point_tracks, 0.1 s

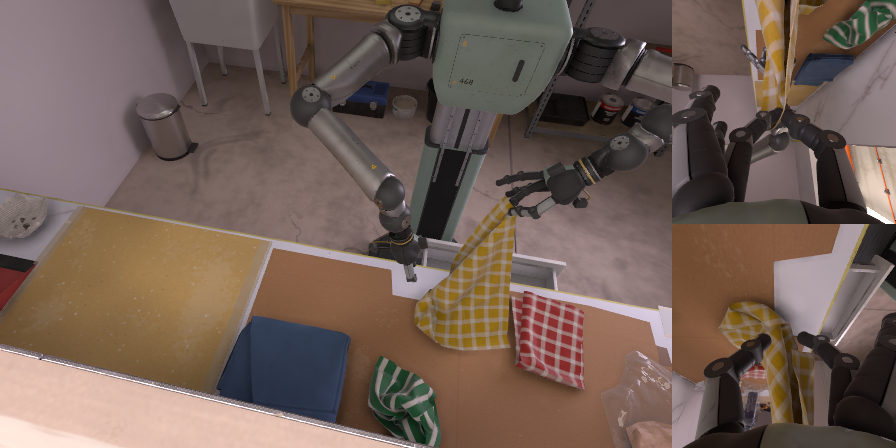R 214 127 1162, 32 63 71, 9 -77 63, 30, tips 0 -24 145, 23 102 129, 0 23 146, -23 102 129. L 405 -34 952, -72 47 51, -6 69 -72, 0, tips 0 5 143, 23 -77 145, 0 -6 148, -23 -78 145. Base. Camera 1979, 1 -61 -79
0: (403.6, 243.4, 1.077)
1: (412.4, 276.6, 1.147)
2: (411.9, 261.5, 1.178)
3: (0.000, -0.024, 0.145)
4: (0.023, 0.102, 0.129)
5: (0.000, 0.023, 0.146)
6: (-0.023, 0.102, 0.129)
10: (566.4, 180.7, 0.890)
11: (514.5, 211.0, 0.945)
12: (512.3, 205.1, 0.959)
13: (0.000, 0.005, 0.143)
14: (0.023, -0.077, 0.145)
15: (0.000, -0.006, 0.148)
16: (-0.023, -0.078, 0.145)
base: (0.000, 0.000, 0.000)

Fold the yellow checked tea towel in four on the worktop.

0: (402.9, 248.5, 1.074)
1: (415.4, 279.4, 1.145)
2: (413.7, 264.1, 1.176)
4: (0.023, 0.102, 0.130)
10: (566.5, 180.6, 0.890)
11: (514.6, 210.9, 0.945)
12: (512.4, 205.0, 0.959)
13: (0.000, -0.017, 0.131)
14: (0.023, -0.078, 0.145)
15: (0.000, 0.032, 0.121)
16: (-0.023, -0.078, 0.144)
